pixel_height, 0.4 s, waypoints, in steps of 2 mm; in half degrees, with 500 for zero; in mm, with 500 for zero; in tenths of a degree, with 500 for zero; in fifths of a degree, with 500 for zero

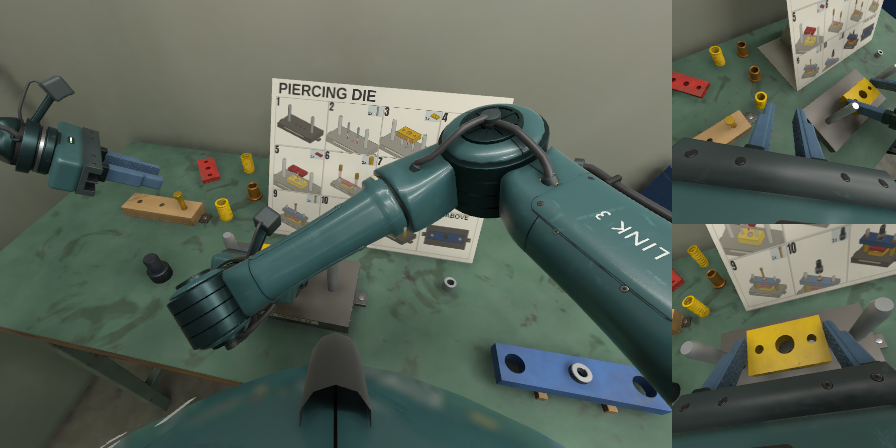R -90 406 301, 15 63 76, 98 1 -20, 92. L -301 313 399, 66 64 39, 50 0 -86, 24. Base. Head 0 47. Camera 1345, 0 73 68, 100 0 0

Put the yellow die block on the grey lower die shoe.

R281260465500500500490 L150175516 B500500500
